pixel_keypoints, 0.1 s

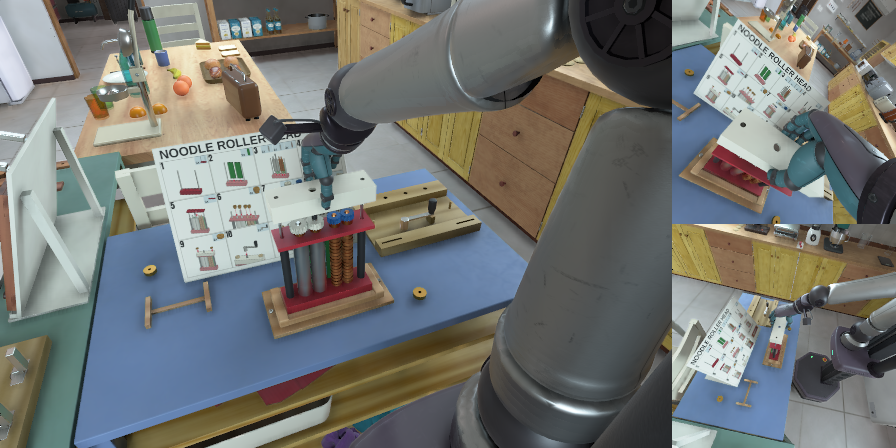R -28 -59 678, -1 76 65, -35 -61 71, 52, tips 16 12 125, 21 80 126, 4 80 125, -12 80 122, -27 94 108. Base. Camera 645, -3 -79 -61

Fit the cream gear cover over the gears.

R482357508489467515477439499t500521497i500492499m500493499r500496499l500501499 B500500500
